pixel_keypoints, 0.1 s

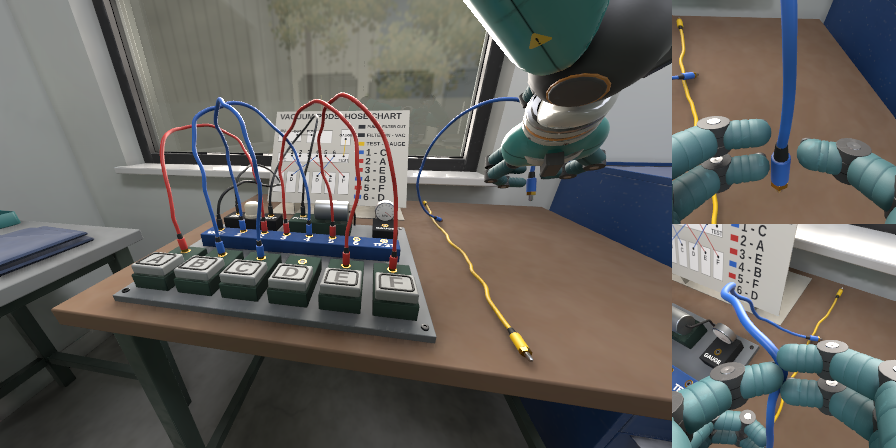R 308 -186 358, -32 25 92, 92 -14 36, 0, tips 0 -9 129, 12 4 131, -12 5 131. L 311 -74 355, 53 22 82, 84 3 -55, 15, tips 0 16 129, 12 -15 131, -12 -16 131. Base. Head 0 23. Camera 250, 0 -92 -39

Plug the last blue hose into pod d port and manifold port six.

R809208500685325497695326502t500506496i500496497m500495497 L713367501705427506681430496t500497500i500505500m500505500
